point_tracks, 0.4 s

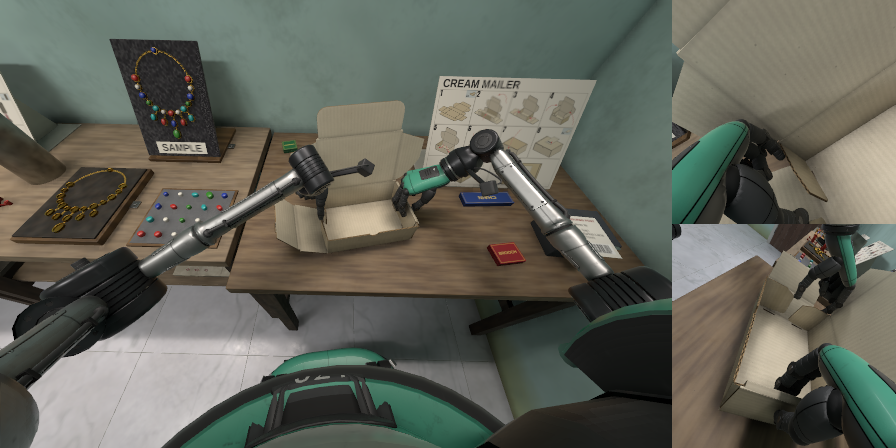R 189 -35 598, -8 62 78, -100 -8 -4, 4, tips 9 36 124, 24 54 124, 7 57 125, -10 43 56, -22 41 51. L -46 -51 586, 1 61 79, 21 77 -60, 39, tips 15 -10 124, 15 -84 125, 6 -43 74, -10 -40 66, -21 -39 60. Base. Head -7 49. Camera 524, 1 -58 -82
0: (423.5, 174.6, 0.505)
1: (410.3, 210.5, 0.599)
2: (401.3, 209.7, 0.598)
3: (0.009, 0.036, 0.124)
4: (0.024, 0.054, 0.124)
5: (0.007, 0.057, 0.125)
6: (-0.010, 0.043, 0.056)
7: (-0.022, 0.041, 0.051)
10: (313.6, 166.1, 0.491)
11: (319.3, 211.8, 0.569)
12: (315.5, 195.6, 0.604)
13: (0.015, -0.010, 0.124)
14: (0.015, -0.084, 0.125)
15: (0.006, -0.043, 0.074)
16: (-0.010, -0.040, 0.066)
17: (-0.021, -0.039, 0.060)
base: (0.000, 0.000, 0.000)
head: (-0.117, 0.850)

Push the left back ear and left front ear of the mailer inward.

0: (423.3, 174.5, 0.505)
1: (409.5, 210.3, 0.599)
2: (402.1, 209.7, 0.598)
3: (0.011, 0.043, 0.122)
4: (0.023, 0.054, 0.124)
5: (0.006, 0.050, 0.122)
10: (308.5, 152.1, 0.452)
11: (315.1, 202.2, 0.532)
12: (312.0, 184.8, 0.566)
head: (-0.118, 0.849)
